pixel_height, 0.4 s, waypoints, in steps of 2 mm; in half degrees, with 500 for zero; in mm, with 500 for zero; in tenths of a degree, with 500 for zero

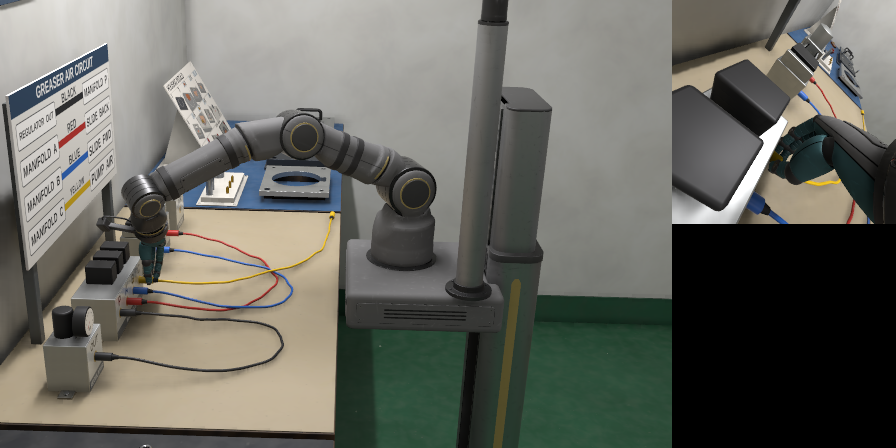R -353 687 1484, -7 99 -13, 11 14 98, 7, tips 13 30 104, 20 50 105, 6 49 105. Base. Camera 1558, 1 35 93, 100 -3 0

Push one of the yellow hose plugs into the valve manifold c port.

R144277436500499501493t504526488i498487495m498487494
